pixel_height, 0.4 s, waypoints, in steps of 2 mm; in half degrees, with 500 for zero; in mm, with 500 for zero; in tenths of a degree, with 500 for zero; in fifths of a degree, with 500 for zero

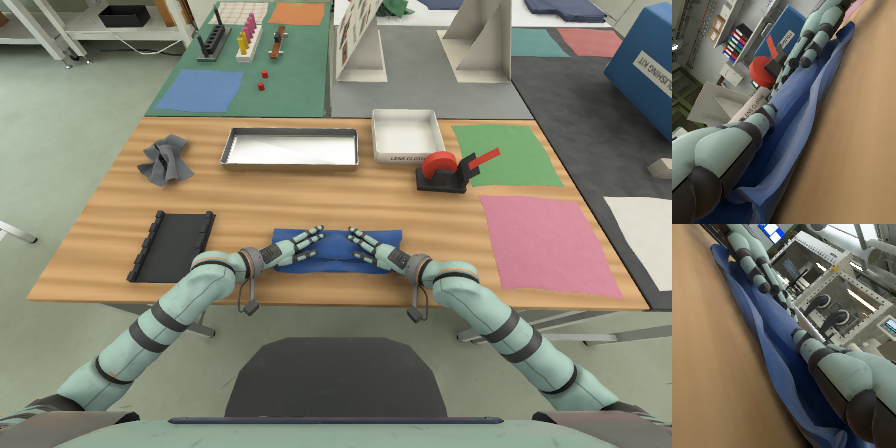R 85 560 234, -31 91 28, -68 -41 61, 25, tips 46 87 63, 23 121 81, 4 129 85. L -89 560 242, 33 91 25, -72 41 -56, 25, tips 47 -87 62, 23 -121 82, 4 -129 86. Base. Head 0 52. Camera 1349, 0 86 51, 100 0 0

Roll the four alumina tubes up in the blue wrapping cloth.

R371258400500500500499t501500501i500500501m500500500 L298255400500500500499t500500500i500501501m500500500 B500500500
